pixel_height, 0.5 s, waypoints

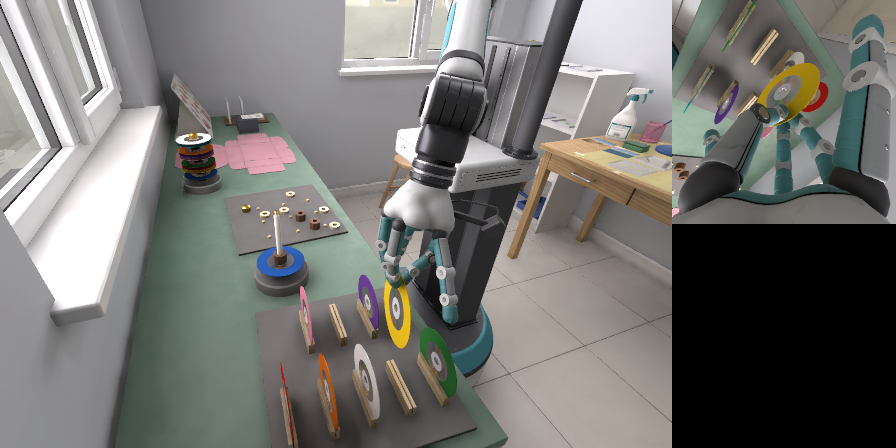R 105 348 395, -19 95 -24, -97 -22 -10, 0, tips 0 -4 146, 99 -32 140, 6 7 148, -6 8 148, -99 -32 141. Base. Camera 606, 1 54 84, 100 -2 0

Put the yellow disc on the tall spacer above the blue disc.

R368251259474532485500t500511493i497501502m491489491r508490492l499499499 B500500500
